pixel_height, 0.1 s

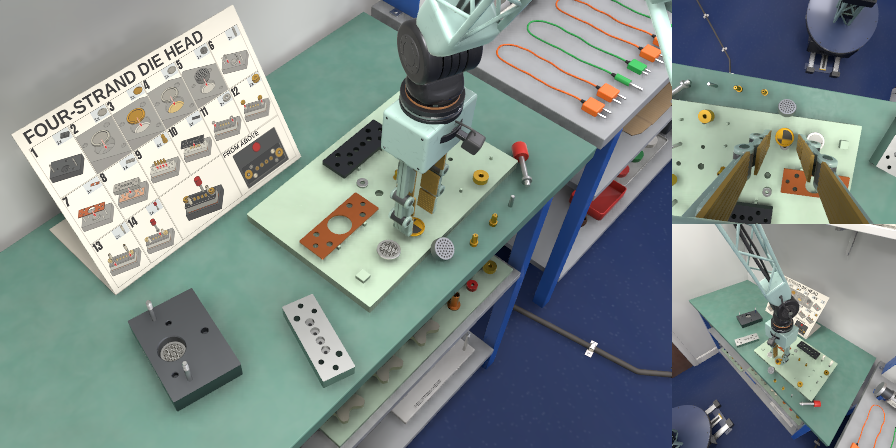R 135 969 778, 0 100 0, -67 0 -75, 51. Camera 1041, 0 79 61, 100 0 0

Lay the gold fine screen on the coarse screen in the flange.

R414215056
